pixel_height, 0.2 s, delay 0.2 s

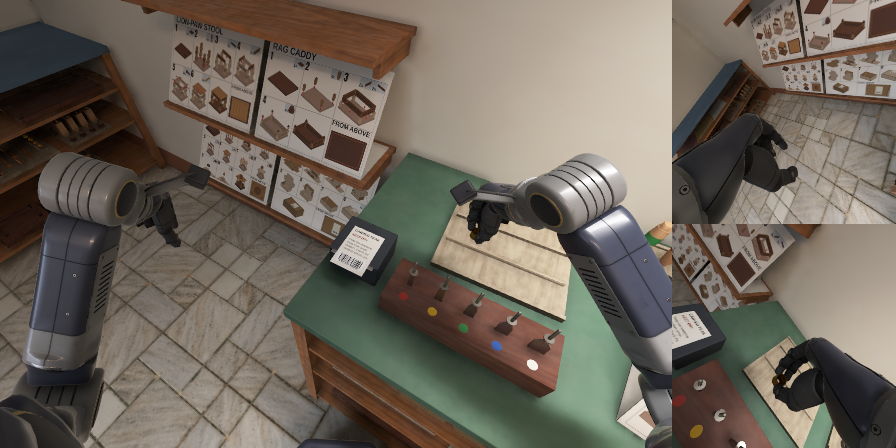R 257 449 364, 1 100 0, 13 0 99, 12, tips 15 34 124, 24 62 125, 6 60 125, -10 43 56, -22 41 51. L -290 445 363, 0 100 0, 38 0 -92, 17, tips 15 -25 125, 15 -69 126, 6 -43 74, -10 -41 66, -21 -39 59. Base. Camera 649, 0 76 65, 100 0 0

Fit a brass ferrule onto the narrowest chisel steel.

R428246181500500500488t501513496i499493498m500493497r500500500l501500500 L173230203500500500499t500501500i500500500m500500500r500500500l500500500 B500500500
